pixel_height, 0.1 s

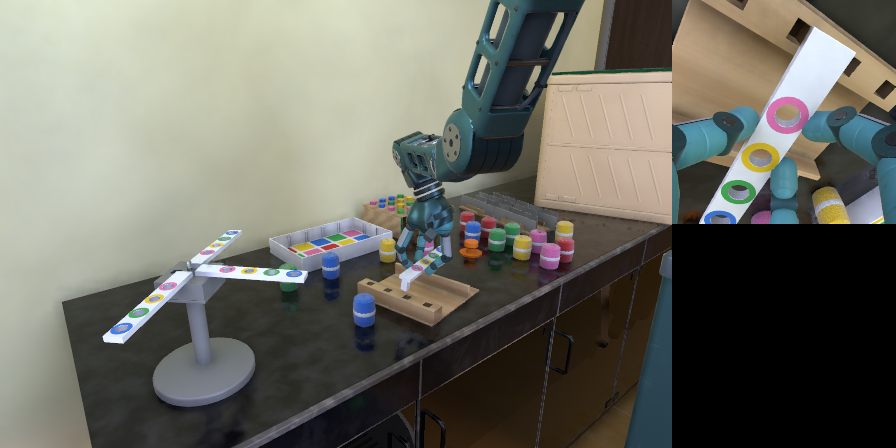R 165 384 859, -14 97 18, -73 -23 64, 31, tips 0 -27 153, 19 11 151, -20 11 151. Base. Camera 475, -1 32 95, 100 4 0

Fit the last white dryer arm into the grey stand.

R402251123514476504485t500510497i496496497m505496497 B500500500
